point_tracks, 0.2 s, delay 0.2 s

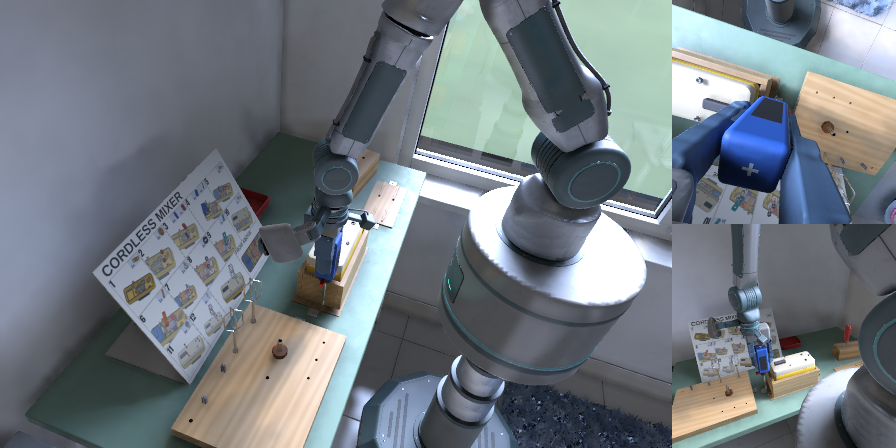R -24 85 965, -9 74 67, -32 61 -72, 41. Base. Camera 1661, 10 -75 -66
0: (327.9, 220.8, 0.885)
1: (328.1, 254.6, 0.987)
2: (317.9, 274.9, 0.943)
base: (0.000, 0.000, 0.000)

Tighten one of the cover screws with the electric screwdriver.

0: (331.0, 194.2, 0.837)
1: (330.1, 234.1, 0.936)
2: (321.2, 251.2, 0.899)
